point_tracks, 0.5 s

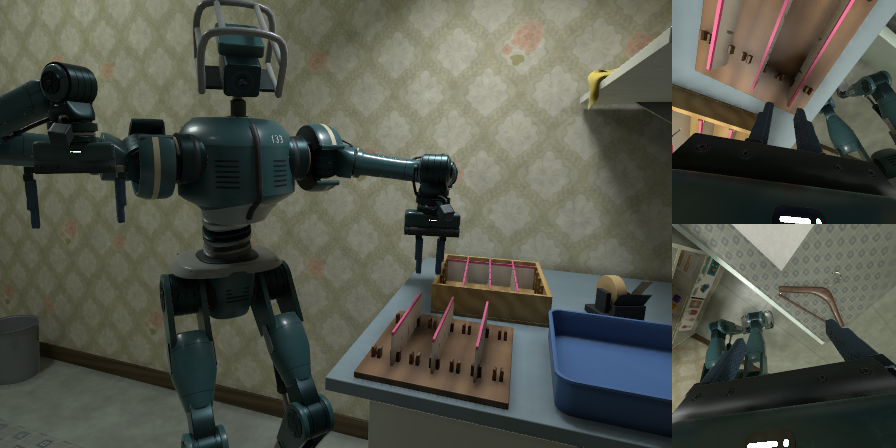R -416 -10 758, -2 98 18, -86 7 -51, 110. L 197 93 994, -3 98 18, -99 -5 12, 30. Base. Camera 1180, 2 -98 -18
0: (73.1, 141.7, 0.737)
1: (122.5, 214.1, 0.791)
2: (31.4, 219.5, 0.725)
10: (431.2, 211.0, 0.972)
11: (415.5, 266.0, 0.996)
12: (439.3, 267.5, 0.991)
base: (0.000, 0.000, 0.000)

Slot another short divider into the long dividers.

0: (73.0, 141.7, 0.737)
1: (122.5, 214.1, 0.791)
2: (31.3, 219.6, 0.725)
10: (415.8, 215.7, 0.906)
11: (399.8, 273.4, 0.938)
12: (424.5, 276.8, 0.920)
